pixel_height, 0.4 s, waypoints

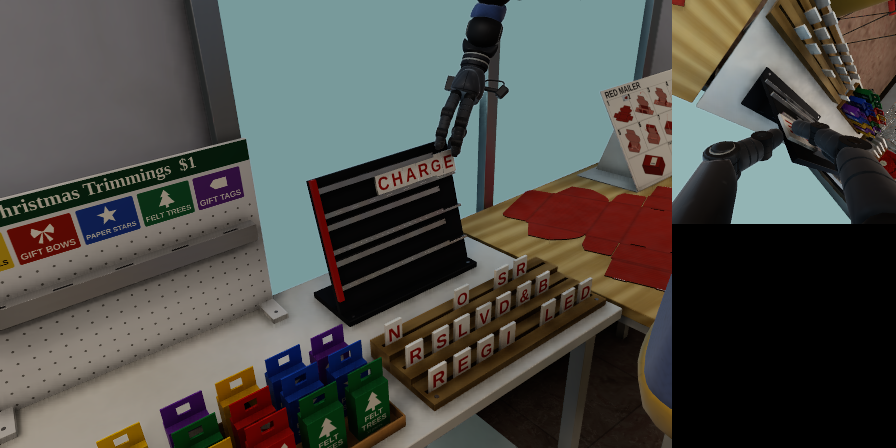R 224 379 1134, -34 86 -38, -28 -48 -83, 31, tips 0 -12 177, 15 19 178, -15 62 178. Camera 627, -4 43 90, 100 9 0

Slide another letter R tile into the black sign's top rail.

R457142253500500500499t500500500i500500500m500500500
